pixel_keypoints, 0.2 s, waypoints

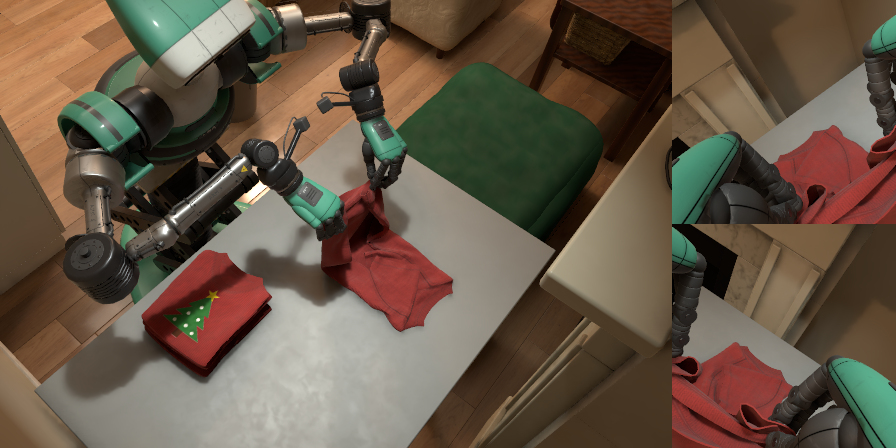R -9 -3 1214, 16 48 86, 84 40 -38, 0, tips 16 39 124, 22 53 126, 4 53 124, -13 46 122, -27 49 109. L 81 -86 1270, -10 73 67, -63 -57 52, 0, tips 14 -46 123, 22 -50 125, 2 -52 126, -12 -47 122, -27 -49 109. Base. Camera 1952, 5 -56 -83

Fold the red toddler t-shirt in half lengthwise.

R488452493495496494503502494t503535481i496477489m500492496l500501500 L551370494t506469482i497521489m502511494r500500500l500500500 B500500500
